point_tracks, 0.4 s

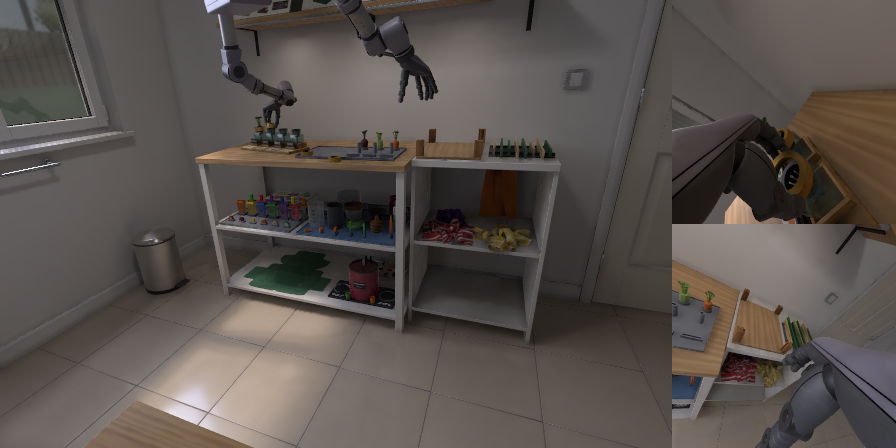R 264 -434 1240, 6 93 37, 80 -27 54, 96, tips 15 -12 123, 26 105 124, 5 106 125, -16 106 122, -40 102 103. L -360 -562 2023, -16 91 37, 72 37 -59, 52, tips 15 -9 124, 23 -76 125, 5 -76 125, -12 -43 56, -28 -40 51. Base. Camera 1206, -6 -93 -37
0: (412.7, 58.6, 1.195)
1: (400.1, 98.1, 1.209)
2: (423.1, 95.5, 1.272)
3: (0.015, -0.012, 0.123)
4: (0.026, 0.105, 0.124)
5: (0.005, 0.106, 0.125)
6: (-0.016, 0.106, 0.122)
7: (-0.040, 0.102, 0.103)
10: (272.9, 100.7, 1.978)
11: (274.8, 124.2, 2.002)
12: (266.9, 121.6, 2.044)
13: (0.015, -0.009, 0.124)
14: (0.023, -0.076, 0.125)
15: (0.005, -0.076, 0.125)
16: (-0.012, -0.043, 0.056)
17: (-0.028, -0.040, 0.051)
base: (0.000, 0.000, 0.000)

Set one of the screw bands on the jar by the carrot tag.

0: (412.6, 58.6, 1.196)
1: (400.0, 98.2, 1.209)
2: (422.9, 95.6, 1.272)
10: (270.7, 101.7, 1.981)
11: (272.9, 124.9, 2.008)
12: (266.6, 123.2, 2.043)
13: (0.017, -0.031, 0.122)
14: (0.022, -0.065, 0.124)
15: (0.005, -0.067, 0.122)
16: (-0.012, -0.042, 0.056)
